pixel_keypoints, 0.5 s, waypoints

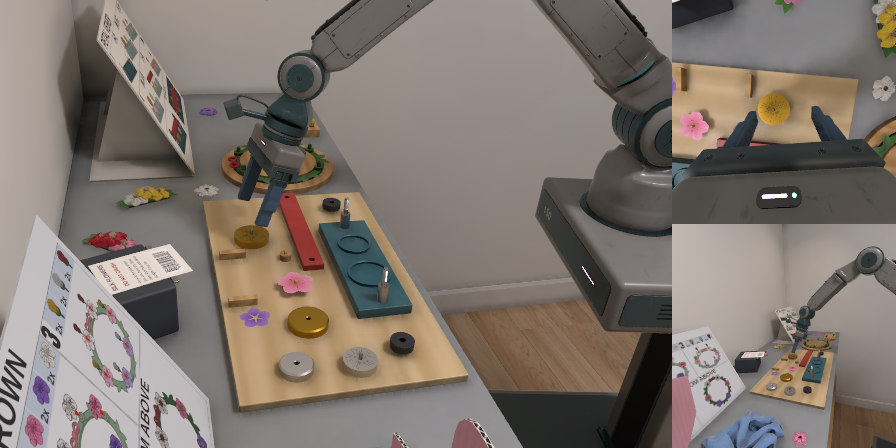R -131 -30 1071, -38 86 34, -41 -49 77, 78. Camera 586, 7 -86 -50

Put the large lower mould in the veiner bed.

R434371495440496496393466469
